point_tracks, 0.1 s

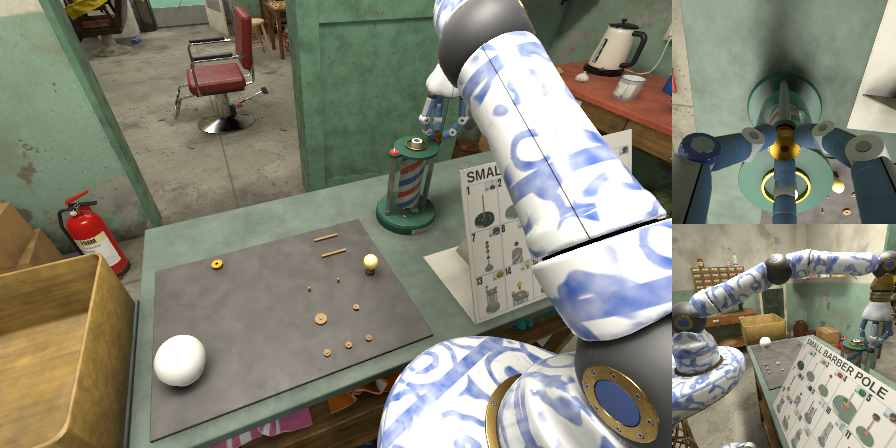R 237 -214 778, 2 75 66, -4 66 -75, 18, tips 0 -15 146, 14 9 146, -16 10 146. Base. Camera 589, -1 -75 -66
0: (448.6, 76.1, 0.698)
1: (436.2, 126.5, 0.792)
2: (439.3, 134.0, 0.763)
3: (0.000, -0.015, 0.146)
4: (0.014, 0.009, 0.146)
5: (-0.016, 0.010, 0.146)
base: (0.000, 0.000, 0.000)

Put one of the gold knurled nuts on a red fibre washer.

0: (449.1, 75.8, 0.697)
1: (437.2, 127.7, 0.785)
2: (439.2, 132.2, 0.768)
3: (-0.001, -0.007, 0.142)
4: (0.002, 0.003, 0.140)
5: (-0.001, 0.001, 0.137)
